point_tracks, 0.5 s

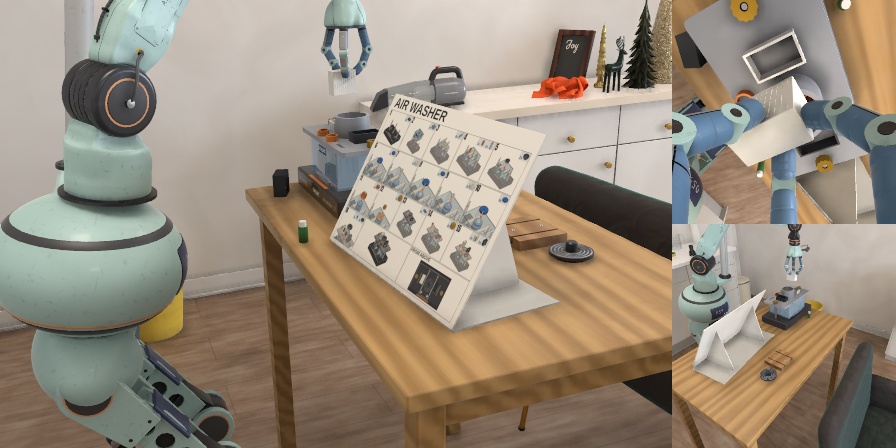R 23 -337 1587, 4 94 33, 81 17 -57, 29, tips 0 -23 146, 18 11 145, -20 11 146. Base. Camera 496, -4 -94 -34
0: (343.8, 11.8, 1.547)
1: (336.6, 68.3, 1.601)
2: (354.9, 69.4, 1.573)
3: (0.000, -0.023, 0.146)
4: (0.018, 0.011, 0.145)
5: (-0.020, 0.011, 0.146)
base: (0.000, 0.000, 0.000)

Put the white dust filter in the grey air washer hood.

0: (343.6, 36.1, 1.582)
1: (339.9, 90.8, 1.633)
2: (351.5, 91.9, 1.612)
3: (0.000, -0.015, 0.143)
4: (0.012, 0.006, 0.142)
5: (-0.011, 0.004, 0.142)
